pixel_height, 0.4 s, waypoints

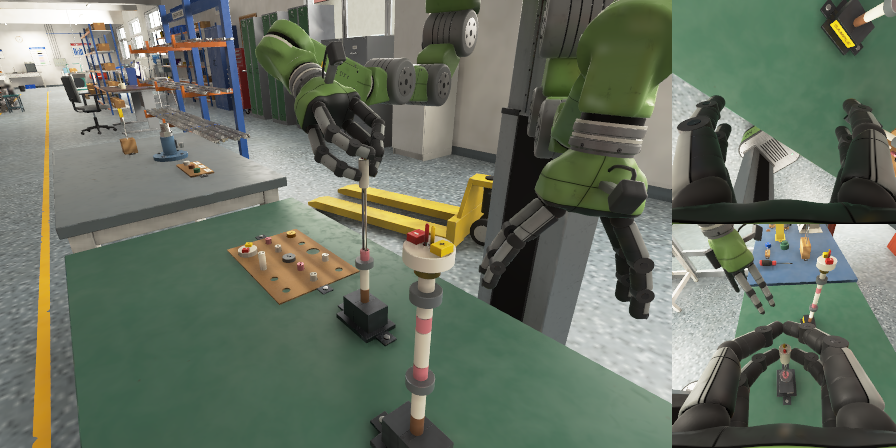R 36 132 502, 47 54 -70, -83 0 -55, 0, tips 18 -7 146, 18 6 146, -18 14 147, -18 -12 147. L 241 248 367, -13 99 -7, -96 -11 28, 126, tips 18 74 147, 18 -74 147, -18 -74 147, -18 74 147. Base. Camera 404, -2 41 91, 100 4 0

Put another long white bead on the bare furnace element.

R365213194500500500501t500502499i500497498m500494498r500506498 L557283156 B500500500
